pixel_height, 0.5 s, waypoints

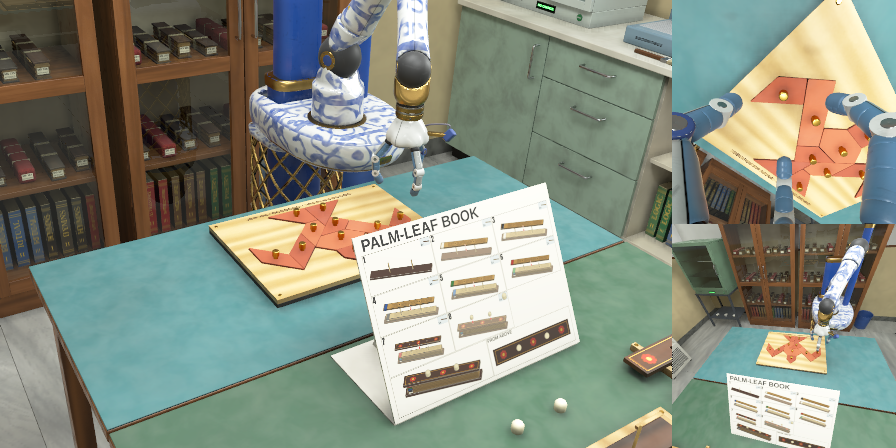R 182 725 1476, 1 100 -2, -62 -1 -79, 88, tips 0 -52 147, 45 26 147, -45 26 147. Base. Camera 849, 2 50 87, 100 -4 0

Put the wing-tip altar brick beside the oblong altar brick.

R404160170502500500500t500500500i500500500m500500500 B500500500
